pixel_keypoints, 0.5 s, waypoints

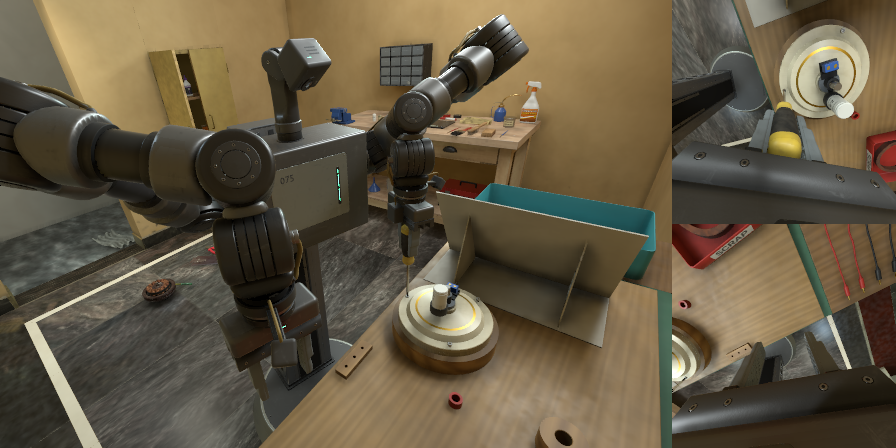R -70 206 442, 8 88 47, -82 32 -47, 56. L 164 52 737, 7 87 48, 35 43 -83, 29. Base. Camera 634, -7 -87 -48

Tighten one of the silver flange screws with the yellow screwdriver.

R433625499 L572462505568535526574531486 B500500500
